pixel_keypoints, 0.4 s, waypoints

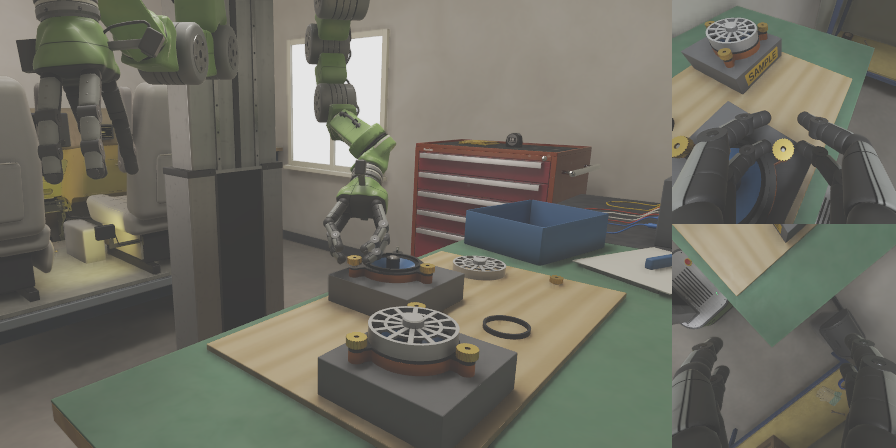R -257 -62 536, 12 98 15, 17 13 -98, 126, tips 18 -74 147, 18 74 147, -18 74 147, -18 -74 147. L 30 46 848, -17 80 -58, -98 -6 21, 27, tips 18 22 147, 18 -22 147, -18 -22 147, -18 22 147. Base. Camera 351, 1 -97 -23

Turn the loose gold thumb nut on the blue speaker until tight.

R241243499 L525431473500519495531525499t500500500i500500500m500500500r500500501
